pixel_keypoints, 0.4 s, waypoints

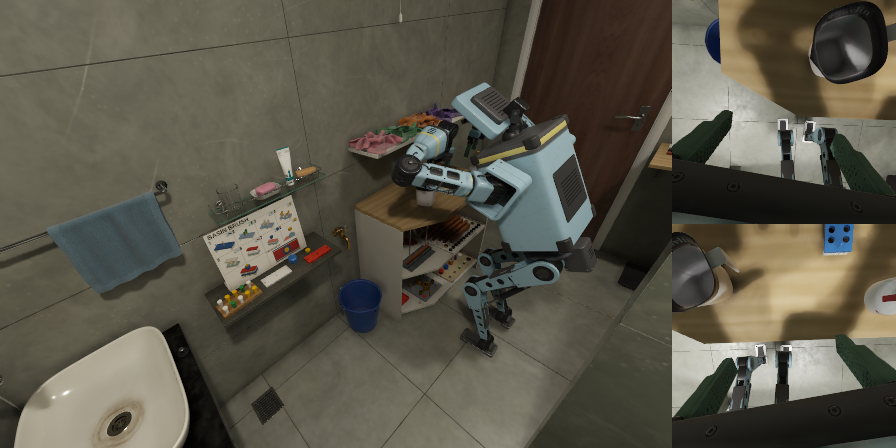R 717 -391 1483, -2 76 65, 63 -49 60, 110. L 481 -247 1328, 3 74 68, 85 -37 37, 110. Base. Camera 864, -12 -82 -56

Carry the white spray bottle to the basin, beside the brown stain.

R640357500 L604387500 B501446500
